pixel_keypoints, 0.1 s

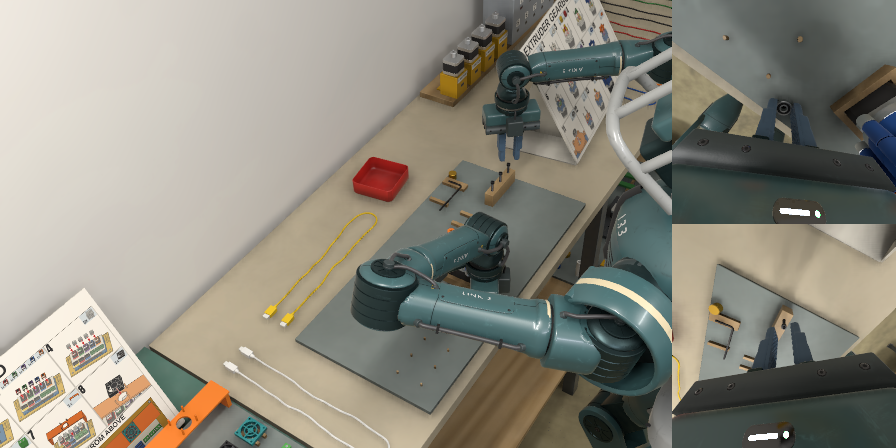R 371 -150 1736, 10 73 67, 99 -11 -3, 20. L 273 168 1504, 11 73 68, 12 -69 72, 20. Base. Camera 1193, -10 -73 -68

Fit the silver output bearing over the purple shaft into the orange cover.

L646560494645621490645633499
